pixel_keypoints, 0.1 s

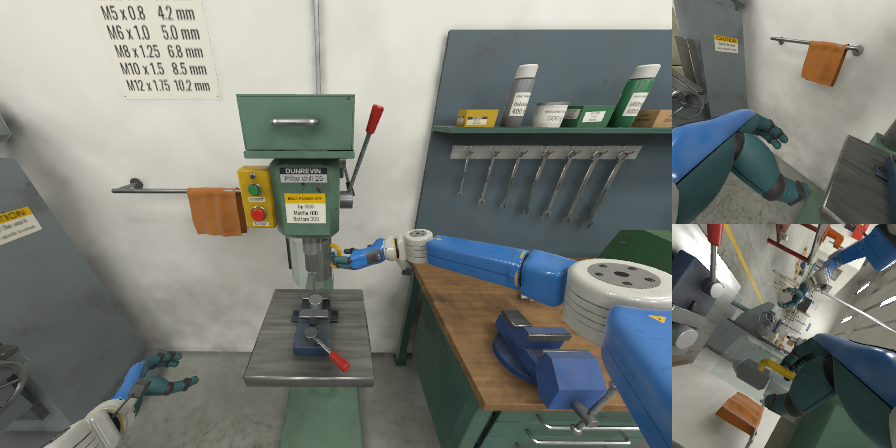R 16 91 668, -63 -5 78, -76 28 -59, 35, tips 15 22 125, 21 72 125, 4 71 126. L -346 329 504, 43 30 85, 82 25 -51, 66, tips 15 -6 124, 21 -87 126, 5 -88 126. Base. Head 0 26. Camera 1612, 0 -90 -44

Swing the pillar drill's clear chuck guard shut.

R538558476515541484498553475t500500500i500500500 L280741501355731504339701497t500501500 B500500500 E500500
